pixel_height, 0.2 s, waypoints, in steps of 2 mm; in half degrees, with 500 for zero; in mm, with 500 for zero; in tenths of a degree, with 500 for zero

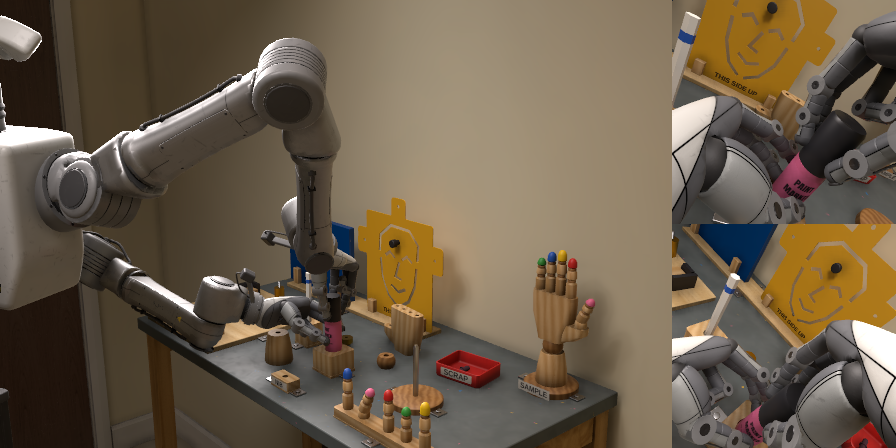R -18 575 1538, -1 100 3, 53 -2 85, 21, tips 15 29 134, 29 64 135, 7 69 134, -11 46 60. L -23 630 1542, 75 43 -51, -56 -1 -83, 24, tips 15 -29 134, 32 -69 135, 7 -70 136, -11 -47 60. Base. Camera 1521, 0 25 97, 100 2 0

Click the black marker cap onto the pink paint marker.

R332313469500500501485t506544480i494480492m499479491r500500500 L330334447501500499485t511455477i489527488m498522490r500500500 B500500500
